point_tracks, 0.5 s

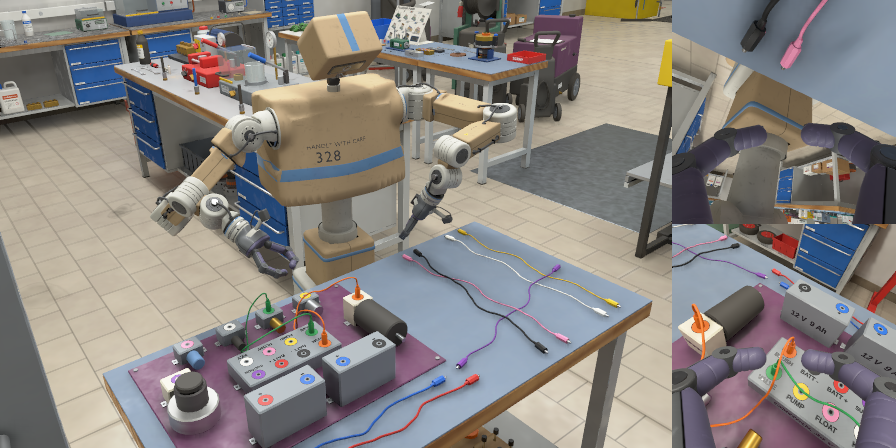R -103 110 1403, 79 59 -16, -39 29 -87, 27, tips 0 -22 130, 0 21 131. L 201 22 1787, -39 63 67, -40 54 -74, 26, tips 0 21 130, 0 -21 131. Base. Camera 906, -4 -90 -44
0: (250.4, 239.7, 1.423)
1: (295.0, 267.1, 1.424)
2: (285.7, 274.3, 1.383)
3: (0.000, -0.022, 0.130)
4: (0.000, 0.021, 0.131)
10: (423.7, 203.8, 1.707)
11: (401.3, 234.9, 1.770)
12: (406.2, 226.3, 1.804)
13: (0.000, 0.021, 0.130)
14: (0.000, -0.021, 0.131)
base: (0.000, 0.000, 0.000)

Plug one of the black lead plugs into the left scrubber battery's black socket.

0: (250.3, 236.2, 1.412)
1: (295.5, 263.5, 1.418)
2: (287.5, 270.3, 1.377)
3: (0.000, -0.021, 0.131)
4: (0.000, 0.021, 0.130)
10: (426.6, 210.7, 1.741)
11: (407.8, 236.6, 1.826)
12: (420.4, 232.6, 1.845)
13: (0.000, 0.022, 0.130)
